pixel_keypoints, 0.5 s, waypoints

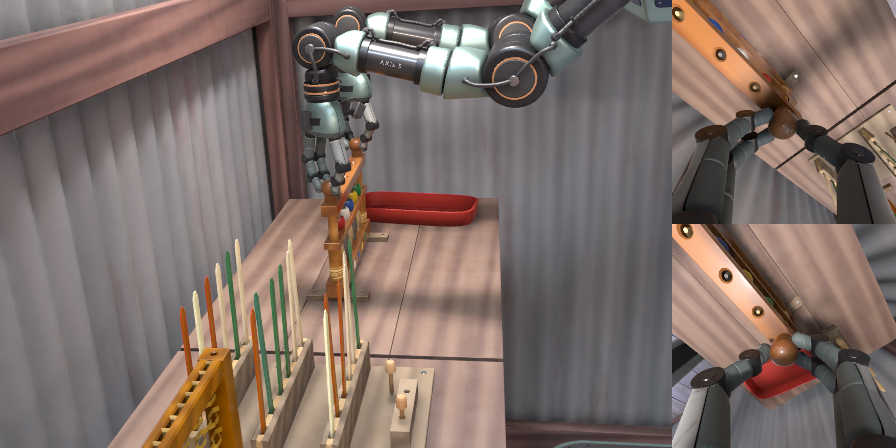R 41 -168 1579, 7 93 35, -69 -21 69, 20, tips 0 -21 144, 12 16 146, -12 17 146. L -12 -68 1318, 7 94 34, 54 25 -80, 20, tips 0 19 145, 12 -19 146, -12 -16 146. Base. Camera 613, -7 -93 -35

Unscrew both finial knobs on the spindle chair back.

R515289500525375511513376489t500521492i500483493m500482494 L487336501500437515485439489t500469484i500523490m500520491 B500500500
